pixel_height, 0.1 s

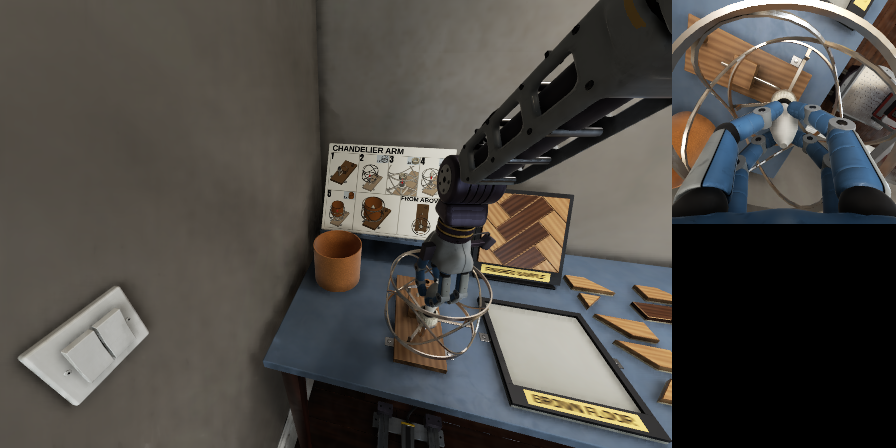R 205 394 360, 0 100 0, 22 0 -98, 3, tips 20 -8 145, 18 12 146, -18 12 146, -18 -12 146. Base. Camera 590, 0 53 85, 100 0 0

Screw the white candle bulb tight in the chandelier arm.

R434292196500501500497t499507497i500485492m500486493r500516493
